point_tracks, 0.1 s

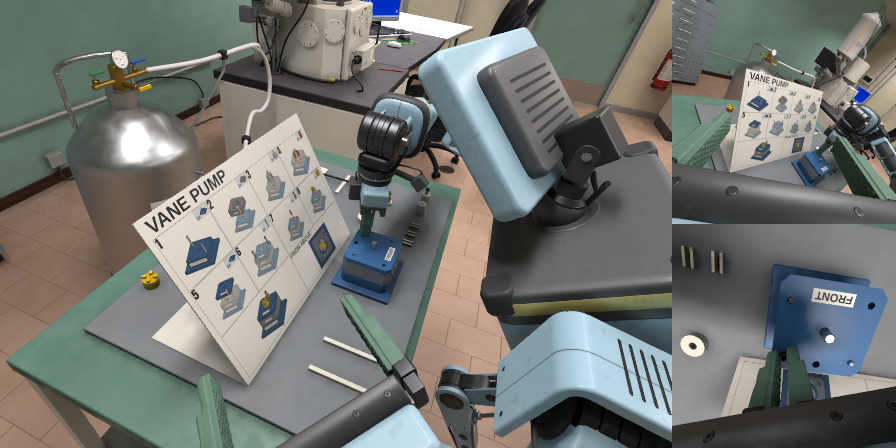R 61 8 785, -9 78 62, -1 62 -78, 9. L -38 97 287, -41 -47 78, 87 -46 18, 110. Base. Camera 588, 9 -78 -62
0: (373.5, 177.7, 0.711)
1: (364.1, 222.7, 0.797)
2: (364.8, 231.6, 0.774)
10: (356.9, 524.4, 0.193)
11: (358.4, 309.0, 0.299)
12: (204.5, 398.1, 0.275)
base: (0.000, 0.000, 0.000)

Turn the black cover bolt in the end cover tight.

0: (373.5, 177.3, 0.711)
1: (366.9, 224.4, 0.793)
2: (362.7, 229.5, 0.778)
10: (357.0, 525.3, 0.193)
11: (358.5, 309.4, 0.299)
12: (204.5, 398.6, 0.275)
